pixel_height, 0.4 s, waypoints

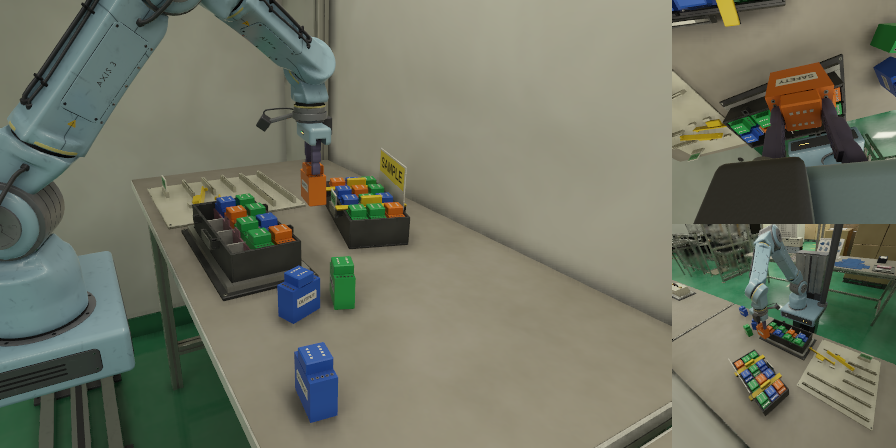R -50 250 950, 0 100 0, 32 0 -95, 35. Base. Camera 441, 0 38 93, 100 -1 0

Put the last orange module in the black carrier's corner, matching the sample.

R244156192500488500490 B500500500
